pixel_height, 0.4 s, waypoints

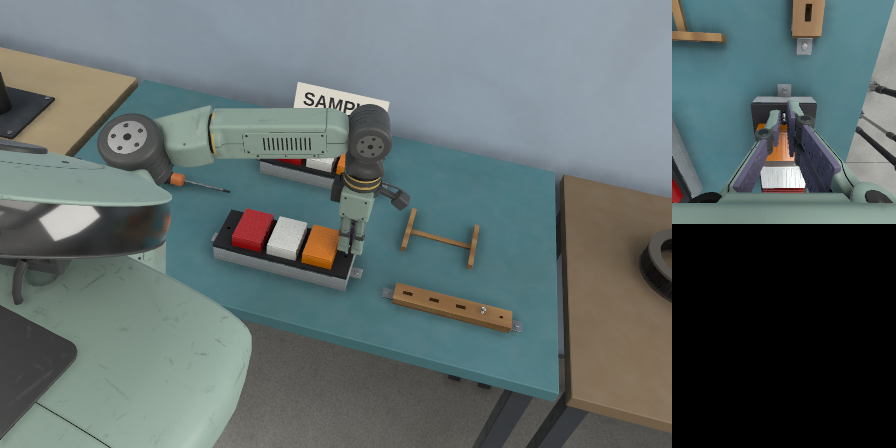R 106 810 778, 0 100 0, -24 0 -97, 8. Base. Camera 894, 7 70 71, 100 -10 0

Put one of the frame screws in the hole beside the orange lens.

R350244073500500500499 B500500500
